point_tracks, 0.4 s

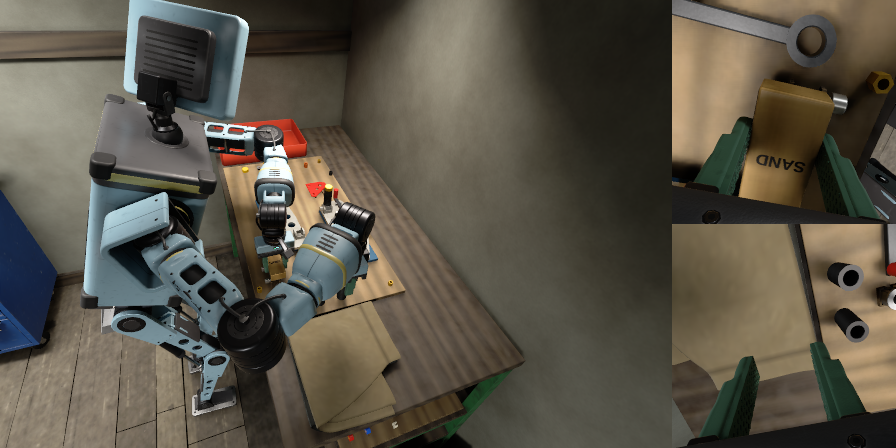R 24 150 885, -8 74 67, -34 -65 68, 41. L -191 133 1102, -8 75 66, -93 18 -32, 49. Base. Camera 903, 9 -74 -67
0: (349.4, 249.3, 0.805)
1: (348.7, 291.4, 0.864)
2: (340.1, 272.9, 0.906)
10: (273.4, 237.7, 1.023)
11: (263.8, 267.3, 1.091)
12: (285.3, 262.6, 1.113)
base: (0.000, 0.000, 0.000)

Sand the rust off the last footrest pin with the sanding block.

0: (349.6, 249.4, 0.806)
1: (348.9, 291.4, 0.865)
2: (340.3, 273.0, 0.906)
10: (274.7, 241.9, 1.018)
11: (266.3, 270.8, 1.088)
12: (284.8, 266.6, 1.107)
